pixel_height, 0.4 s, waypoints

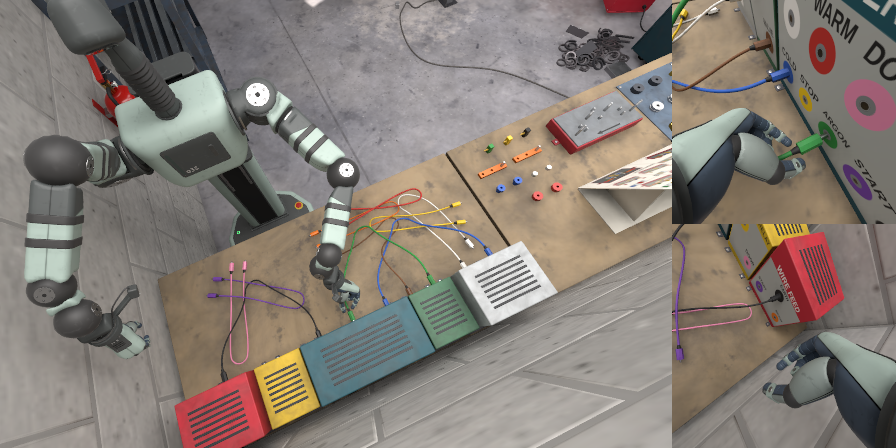R -535 775 20, -35 89 28, 44 42 -79, 12, tips 12 22 104, 13 56 105, 5 37 63, -8 34 56. L -41 1031 99, -11 71 -70, -81 -47 -35, 12, tips 13 -22 104, 13 -56 105, 5 -38 53, -8 -36 47. Base. Camera 1092, -7 93 35, 100 8 0

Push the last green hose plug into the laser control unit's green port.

R141332316500500500501t500500500i500500500m500500500r500500500 L348307061500500500494t499496500i500504500m500501510r500502509 B499499500
